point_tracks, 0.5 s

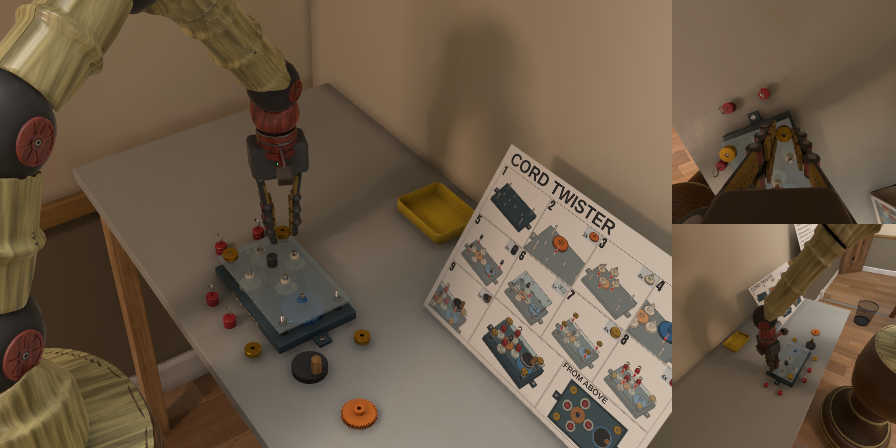R -91 3 1512, 1 76 65, 97 -16 18, 24. Base. Camera 1034, -1 -77 -64
0: (277.7, 167.8, 1.435)
1: (268.6, 226.7, 1.508)
2: (294.0, 222.4, 1.516)
base: (0.000, 0.000, 0.000)

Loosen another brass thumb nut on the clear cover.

0: (277.0, 167.3, 1.434)
1: (279.1, 228.1, 1.504)
2: (282.5, 220.6, 1.519)
